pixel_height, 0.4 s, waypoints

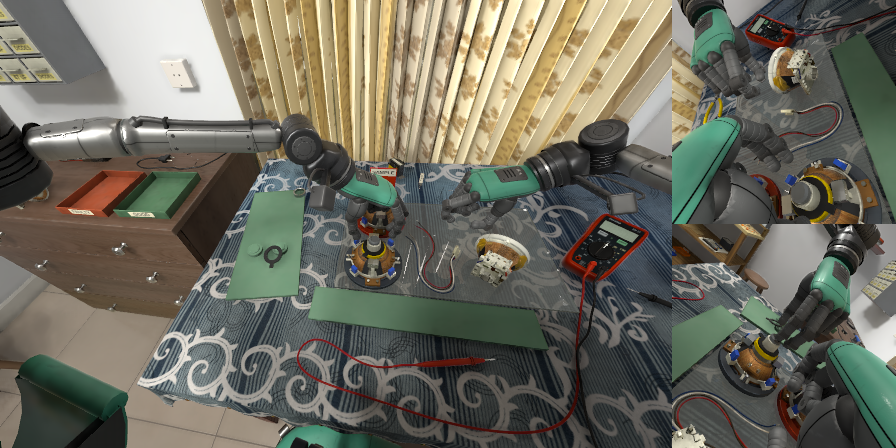R 210 367 323, -34 94 1, -94 -34 3, 22, tips 17 21 106, 17 73 108, 6 44 74, -10 40 66, -22 39 59. L 49 362 312, 2 100 -2, -99 1 -12, 51, tips 15 -14 124, 24 -79 125, 6 -80 125, -10 -40 65, -22 -39 59. Base. Head 18 36. Camera 473, -5 73 68, 100 6 0

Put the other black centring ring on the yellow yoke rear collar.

R458224106500500500501t500500500i500501500m500500500l500500499 L338227131501518498499t500500500i500500500m500500500r500501499l500500500 B500500500
